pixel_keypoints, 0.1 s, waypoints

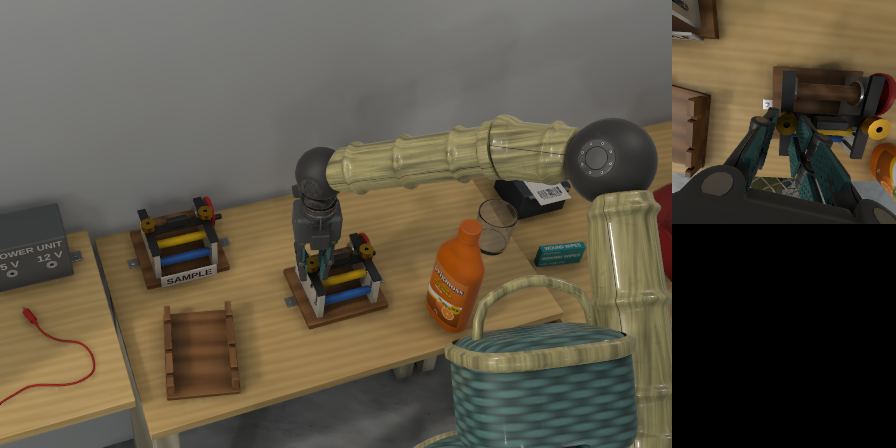R -42 73 1629, -8 68 73, 99 -5 16, 25. Camera 1356, 8 -68 -73

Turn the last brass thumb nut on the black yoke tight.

R480492500461559500491556501
